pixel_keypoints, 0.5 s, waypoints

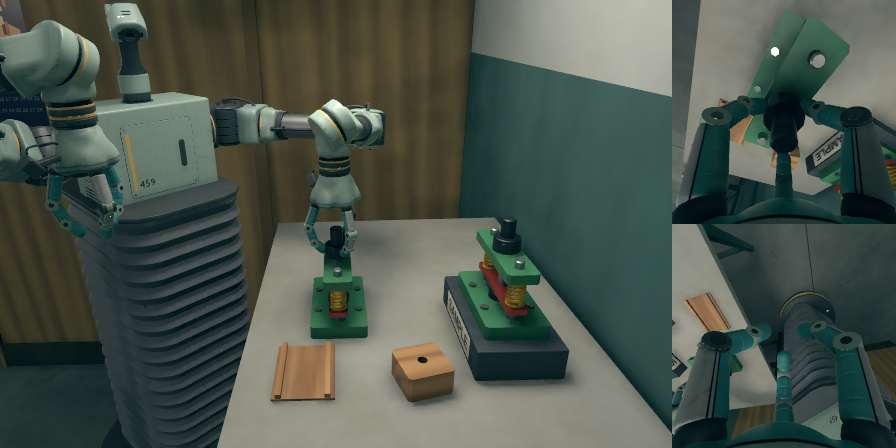R -355 2 736, 3 92 38, -71 -25 66, 35, tips 0 -26 146, 22 13 147, -22 13 146. L 3 43 979, 4 93 36, 49 -33 81, 40, tips 0 28 146, 25 -14 146, -22 -13 146. Base. Camera 563, -3 -92 -38

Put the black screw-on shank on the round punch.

R245383500271508498256494502t500501500i500500500m500500500 L498447501506527494494539509t500473487i467521479m533520478 B500500500
